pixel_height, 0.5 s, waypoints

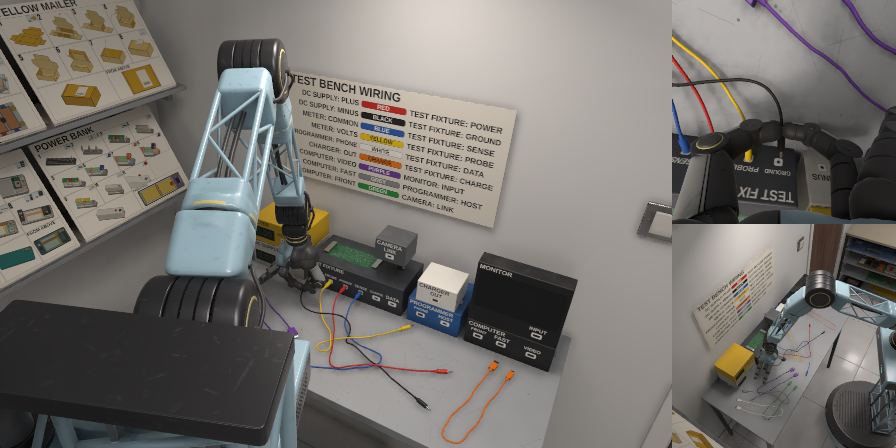R -80 937 1185, 7 100 6, -90 3 42, 0, tips 0 -14 157, 30 126 155, 0 7 160, -30 126 156. Base. Camera 975, 1 52 86, 100 -2 0

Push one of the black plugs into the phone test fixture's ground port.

R302289032501500500500t500502500i500500500m500496499r500500500 B500500500
